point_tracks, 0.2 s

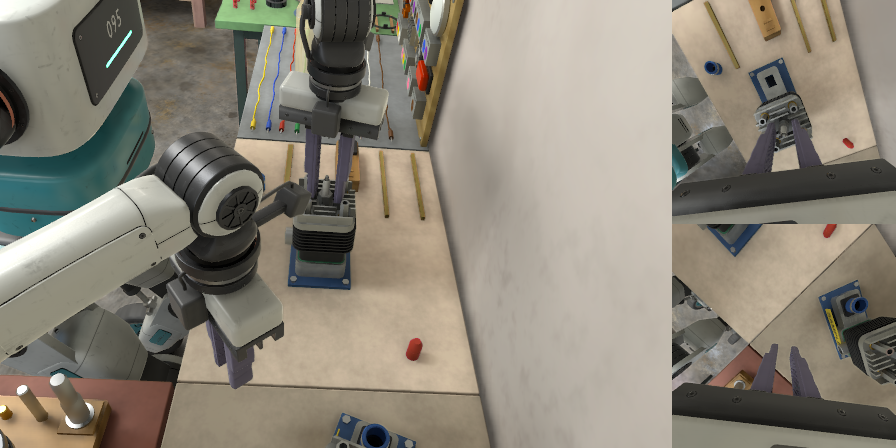R -112 153 552, -8 70 71, 61 59 -52, 22. L -14 -51 735, -8 70 71, 96 23 -12, 29. Base. Camera 644, 8 -71 -70
0: (223.7, 297.1, 0.467)
1: (222.6, 349.3, 0.563)
2: (241.9, 377.5, 0.541)
10: (331.2, 118.1, 0.650)
11: (341.4, 192.0, 0.732)
12: (309.2, 184.5, 0.738)
base: (0.000, 0.000, 0.000)

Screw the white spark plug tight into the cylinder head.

0: (223.6, 297.0, 0.467)
1: (222.6, 349.2, 0.563)
2: (241.8, 377.4, 0.541)
10: (331.5, 118.1, 0.650)
11: (341.7, 187.1, 0.740)
12: (308.8, 189.3, 0.731)
